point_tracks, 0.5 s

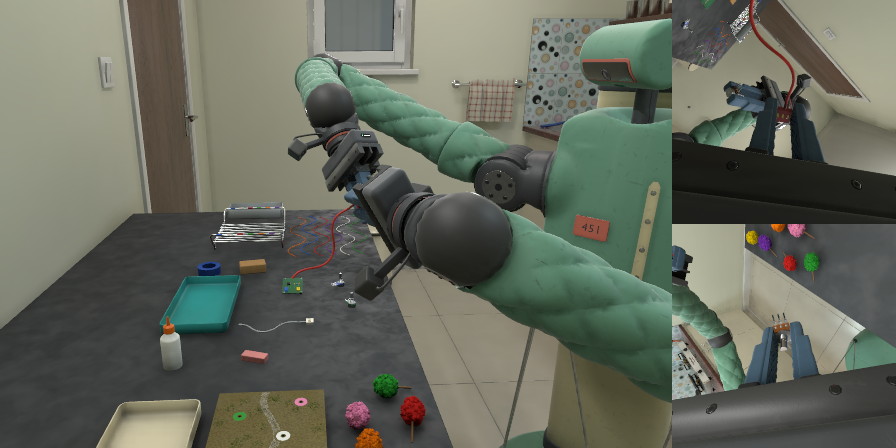R 54 -19 815, 30 87 -39, -45 49 75, 15. L 30 -26 672, -43 -19 88, -49 -77 -41, 15. Camera 464, -1 -96 -30
0: (345.4, 149.0, 0.862)
1: (374.8, 205.4, 0.802)
2: (363.8, 216.6, 0.828)
10: (409.8, 220.4, 0.566)
11: (352.0, 192.1, 0.665)
12: (364.8, 213.6, 0.680)

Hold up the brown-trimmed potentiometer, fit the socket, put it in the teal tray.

0: (341.6, 133.3, 0.841)
1: (371.6, 182.9, 0.769)
2: (369.8, 191.5, 0.785)
10: (409.8, 231.2, 0.571)
11: (354.9, 194.5, 0.667)
12: (362.4, 205.3, 0.677)
